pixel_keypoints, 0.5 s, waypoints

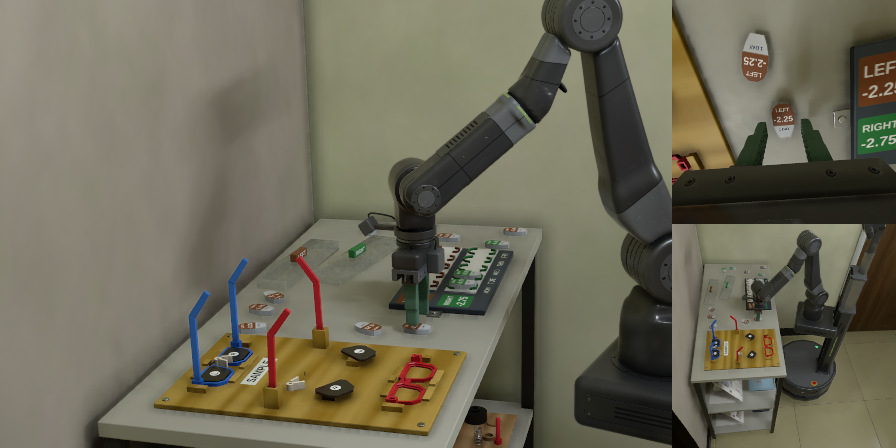R 137 149 1879, 5 96 28, 39 -28 88, 40. Base. Camera 720, -4 -96 -29

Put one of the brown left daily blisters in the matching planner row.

R578545503 B500500500
